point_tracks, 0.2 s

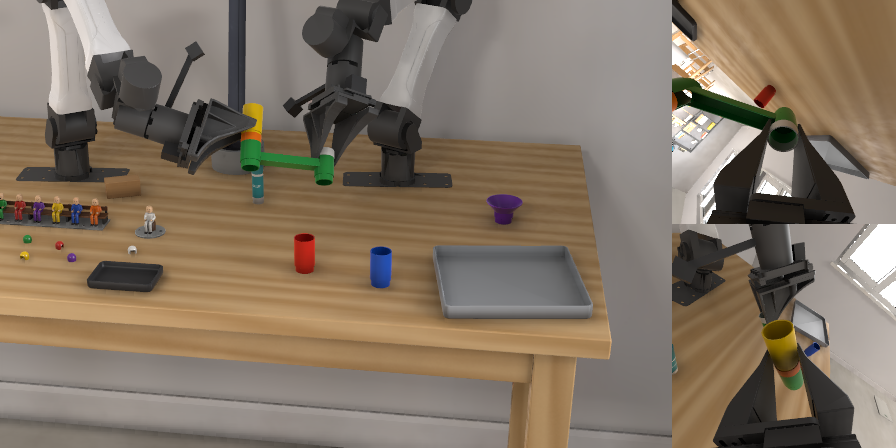R -139 -155 1762, 95 30 10, 20 -31 -93, 31. L -20 -106 1809, -7 95 -31, 84 22 50, 31. Camera 768, 0 -91 -41
0: (173.1, 100.4, 1.749)
1: (244.5, 130.5, 1.785)
2: (248.6, 118.0, 1.738)
10: (327.7, 89.8, 1.847)
11: (335.9, 161.4, 1.822)
12: (309.2, 153.4, 1.797)

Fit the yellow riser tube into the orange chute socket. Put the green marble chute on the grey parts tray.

0: (173.4, 98.8, 1.745)
1: (245.1, 128.4, 1.777)
2: (248.6, 118.1, 1.739)
10: (327.3, 89.6, 1.845)
11: (333.0, 160.3, 1.817)
12: (311.8, 153.7, 1.797)
